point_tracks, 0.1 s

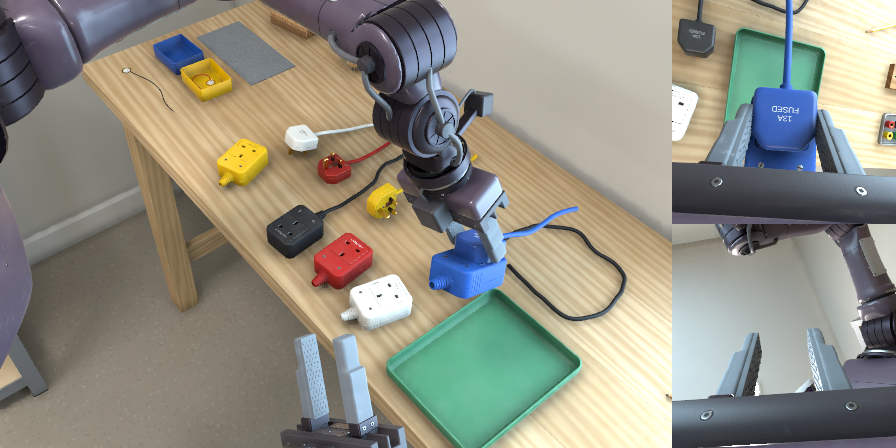R -9 112 627, -17 -98 -3, -73 10 68, 38. L 165 21 829, 42 61 68, 65 32 -69, 49. Camera 849, 0 -68 -73
0: (347.6, 479.0, 0.631)
1: (348.7, 348.9, 0.608)
2: (302.2, 347.7, 0.647)
10: (442.9, 174.3, 0.748)
11: (498.5, 250.9, 0.806)
12: (452.5, 231.2, 0.853)

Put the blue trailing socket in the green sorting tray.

0: (346.0, 481.3, 0.630)
1: (346.4, 351.2, 0.606)
2: (300.0, 349.9, 0.645)
10: (449.8, 205.6, 0.746)
11: (502.4, 268.5, 0.816)
12: (464.1, 246.7, 0.855)
